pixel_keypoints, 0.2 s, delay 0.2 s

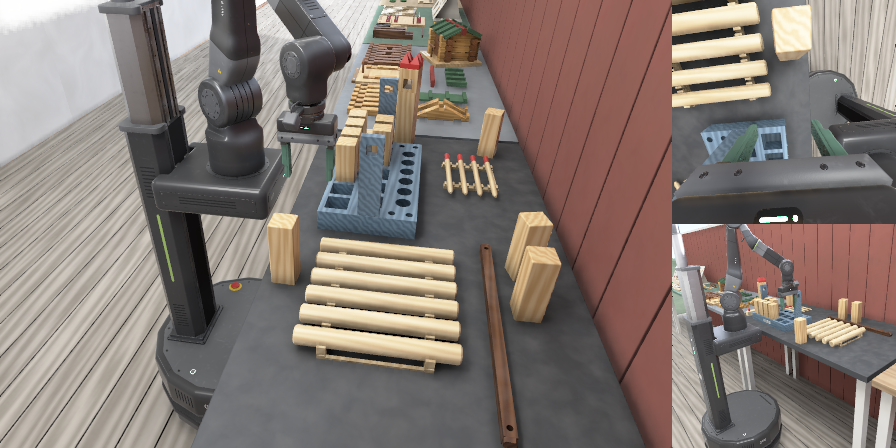R -56 -106 973, -1 82 57, -98 -11 14, 76. Base. Camera 1454, 1 -83 -56

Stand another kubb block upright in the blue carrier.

R451369420478461424430453425 B500500500
